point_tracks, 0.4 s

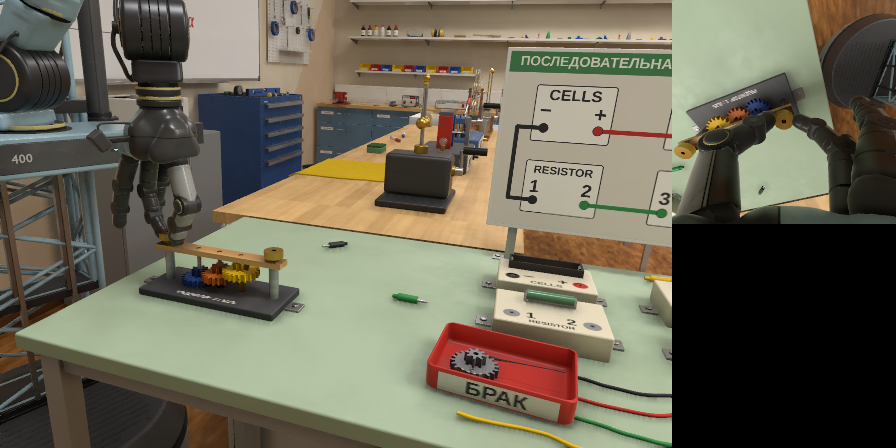R -253 4 752, -4 95 31, -73 -23 64, 22, tips 0 -24 175, 30 94 177, 0 21 178, -30 95 177. Camera 1148, 3 -96 -29
0: (161.4, 146.0, 0.715)
1: (174.1, 228.9, 0.739)
2: (159.7, 222.3, 0.765)
3: (0.000, -0.024, 0.175)
4: (0.030, 0.094, 0.177)
5: (0.000, 0.021, 0.178)
6: (-0.030, 0.095, 0.177)

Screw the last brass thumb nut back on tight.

0: (162.0, 146.8, 0.716)
1: (171.2, 228.6, 0.743)
2: (163.0, 224.1, 0.762)
3: (0.000, -0.016, 0.173)
5: (0.000, 0.009, 0.173)
